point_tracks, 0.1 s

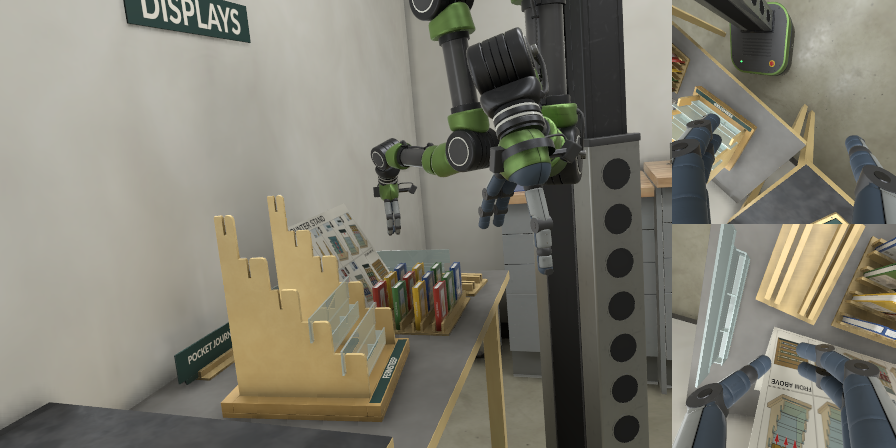R 172 15 1831, 11 99 7, 2 7 -100, 27, tips 0 -22 146, 12 21 146, -12 21 146. L 245 20 824, 5 91 41, 23 38 -90, 126, tips 0 75 145, 12 -74 147, -12 -74 147. Base. Camera 504, -11 -98 -16
0: (387.6, 188.6, 1.822)
1: (391.0, 227.5, 1.854)
2: (392.8, 228.6, 1.807)
3: (0.000, -0.022, 0.146)
4: (0.012, 0.021, 0.146)
5: (-0.012, 0.021, 0.146)
10: (521.4, 153.1, 0.775)
11: (543.9, 261.4, 0.758)
12: (490.7, 217.5, 0.889)
13: (0.000, 0.075, 0.145)
14: (0.012, -0.074, 0.147)
15: (-0.012, -0.074, 0.147)
base: (0.000, 0.000, 0.000)

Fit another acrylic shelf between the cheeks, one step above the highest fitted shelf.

0: (390.8, 190.8, 1.852)
1: (394.6, 228.9, 1.885)
2: (395.0, 230.4, 1.839)
3: (0.000, -0.022, 0.145)
10: (521.6, 153.2, 0.775)
11: (544.0, 261.5, 0.758)
12: (490.7, 217.5, 0.889)
